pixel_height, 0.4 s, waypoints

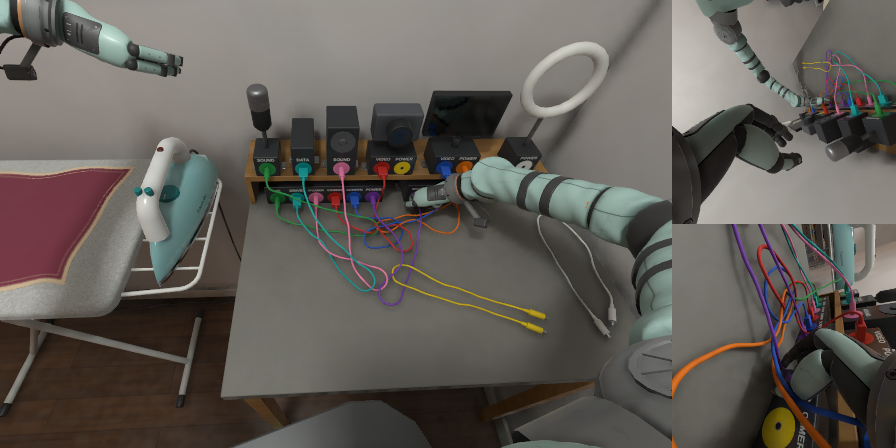R 222 594 526, -1 89 46, -100 -1 -1, 0, tips 15 31 90, 16 45 92, 6 38 52. L -237 227 466, 45 53 72, -85 0 53, 20, tips 13 -23 105, 18 -55 105, 4 -56 105. Base. Head -19 46. Camera 608, 3 79 62, 100 -3 0

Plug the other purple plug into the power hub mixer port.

R416207012496498500501t501505498i501494497m500500500 L165061380500500500501t500500500i500500500 B500500500
